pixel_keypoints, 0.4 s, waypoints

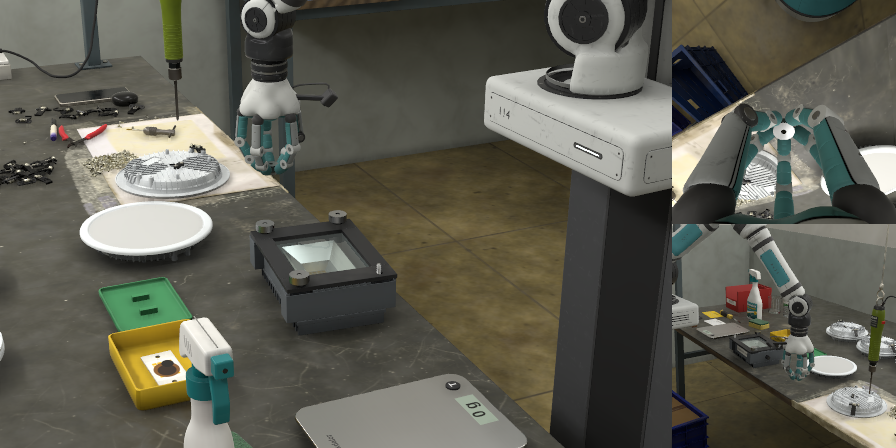R -109 -101 1883, 0 92 39, -86 20 -48, 21, tips 0 -18 146, 17 -6 146, 11 15 146, -11 15 146, -18 -6 146. Camera 716, 0 -92 -39

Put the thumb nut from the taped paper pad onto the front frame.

R444279461450383462441390461t500507496i489504493m493490493r507490493l513505493
